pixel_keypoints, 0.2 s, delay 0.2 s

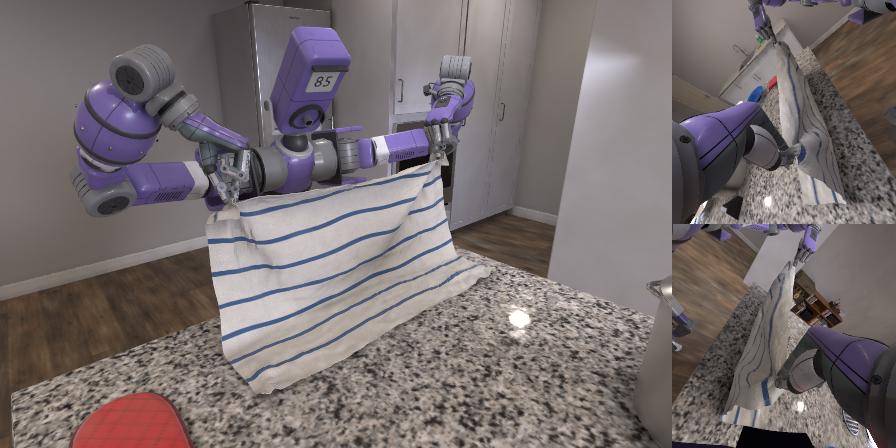R -180 -49 686, 7 98 19, 91 -14 38, 0, tips 14 40 125, 16 53 126, 7 45 63, -10 43 56. L 258 -176 1007, 15 96 24, 61 -28 74, 0, tips 15 -39 125, 16 -53 126, 6 -45 63, -10 -43 56. Camera 476, -2 -94 -34

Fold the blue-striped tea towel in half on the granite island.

R394425525397529528409526529t502518494i504482493m500500500r500499501 L599373522604442522601444523t502478491i504522491m500500500r500501500
